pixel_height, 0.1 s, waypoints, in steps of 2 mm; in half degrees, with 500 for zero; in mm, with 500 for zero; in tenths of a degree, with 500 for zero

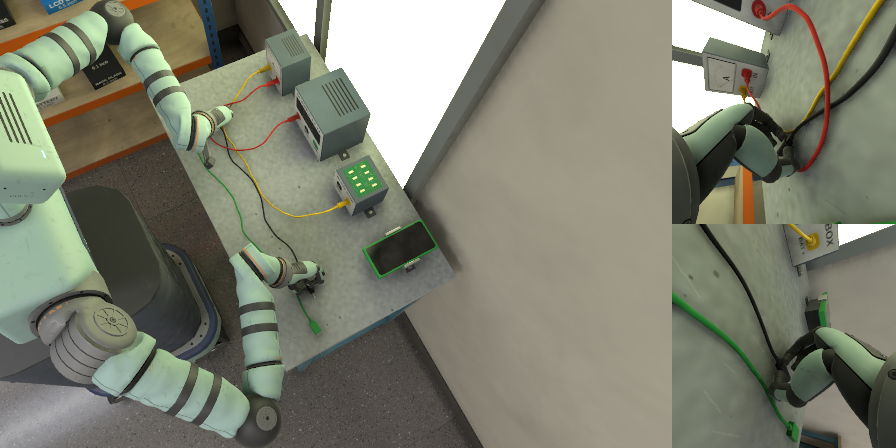R 43 1171 238, 25 89 -38, 87 -3 49, 3, tips 14 27 90, 16 49 91, 5 36 62. L -199 1170 655, -29 89 34, -72 3 -69, 3, tips 14 -27 91, 15 -50 92, 6 -37 62. Base. Camera 1971, 8 94 32, 100 -9 0

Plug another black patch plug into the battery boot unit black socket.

R309287400500499500498t501500500i500498500m500500499 L215121400500500500497t501497497i501505497m500500498 B500500500
